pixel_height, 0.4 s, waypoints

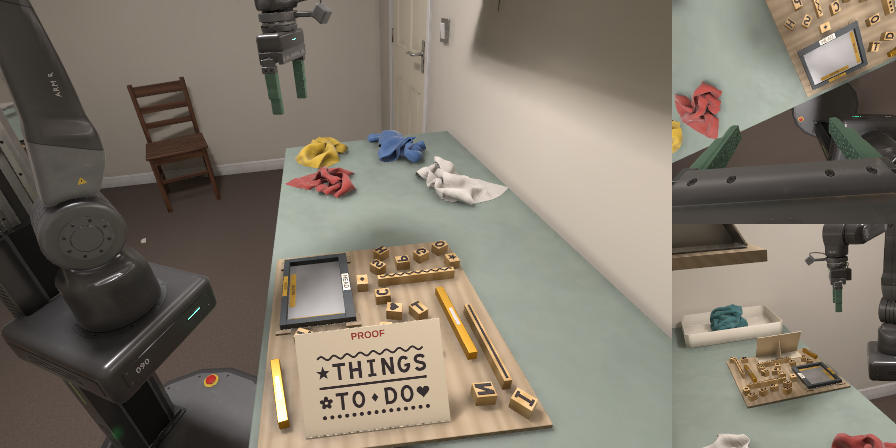R -105 167 747, 0 100 0, -29 0 -96, 110. Base. Camera 519, -5 53 85, 100 9 0

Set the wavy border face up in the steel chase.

R293096376500478500500 B500500500
